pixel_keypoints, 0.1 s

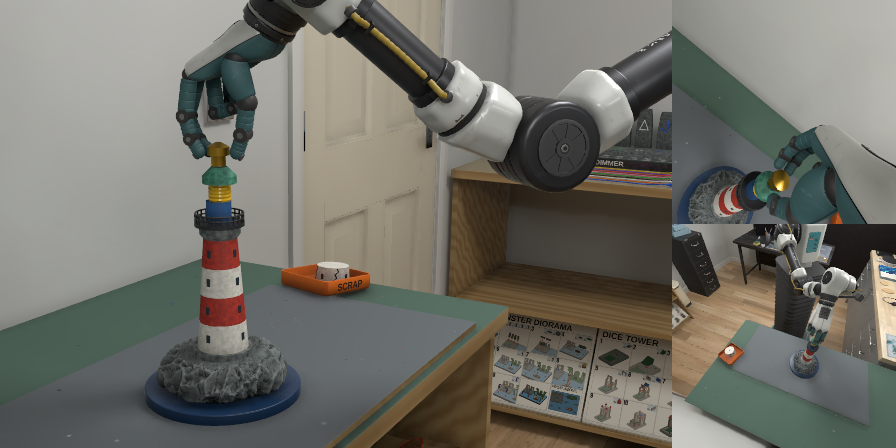R -127 -85 916, 0 97 22, -89 -10 44, 28, tips 14 25 125, 24 68 126, 6 68 125, -10 41 63, -22 40 55. Base. Camera 1268, 1 -97 -22

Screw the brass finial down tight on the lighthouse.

R381214501407381514360382488t499500500i500500500m500500500r500500501l500500501 B500500500
